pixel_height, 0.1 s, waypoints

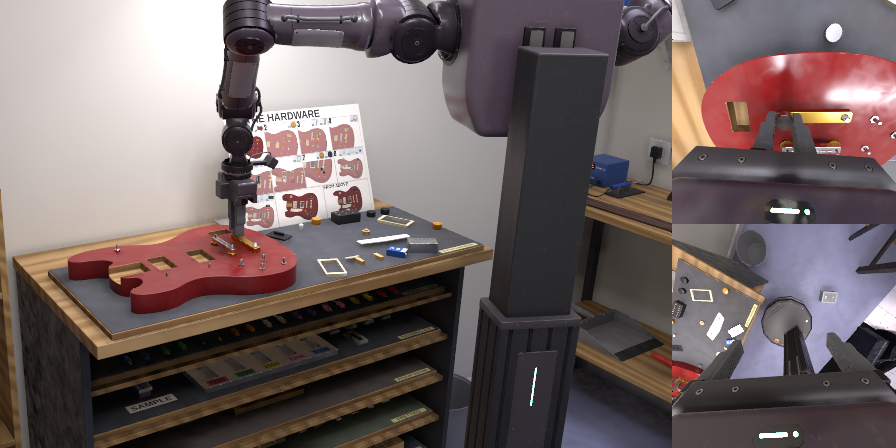R 508 275 1914, -1 100 0, 94 0 -33, 110. L -192 627 1766, 0 100 1, 51 0 -86, 21. Base. Camera 714, 2 32 95, 100 -5 0

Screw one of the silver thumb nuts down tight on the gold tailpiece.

R552075439 L236227088500517500510 B501500500
